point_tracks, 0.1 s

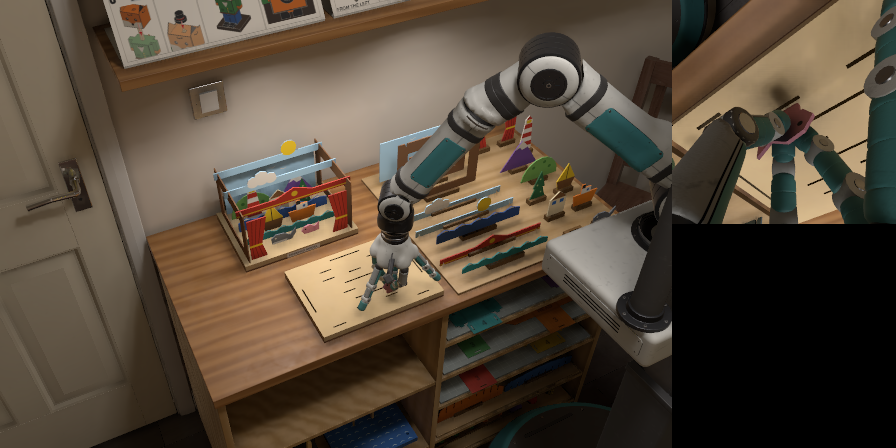R 130 135 1593, 2 73 68, -43 -61 67, 2, tips 0 -6 146, 95 -31 143, 6 8 147, -6 8 147, -98 -32 141. Base. Camera 1213, -3 -75 -66
0: (393.3, 244.6, 1.511)
1: (393.9, 284.9, 1.586)
2: (389.3, 278.7, 1.600)
3: (0.000, -0.006, 0.146)
4: (0.095, -0.031, 0.143)
5: (0.006, 0.008, 0.147)
6: (-0.006, 0.008, 0.147)
7: (-0.098, -0.032, 0.141)
base: (0.000, 0.000, 0.000)

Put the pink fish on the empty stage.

0: (393.4, 246.6, 1.515)
1: (393.5, 286.6, 1.590)
2: (389.3, 280.8, 1.603)
3: (0.000, 0.002, 0.141)
4: (0.100, -0.033, 0.139)
5: (-0.002, -0.001, 0.140)
6: (0.000, 0.000, 0.142)
7: (-0.099, -0.033, 0.141)
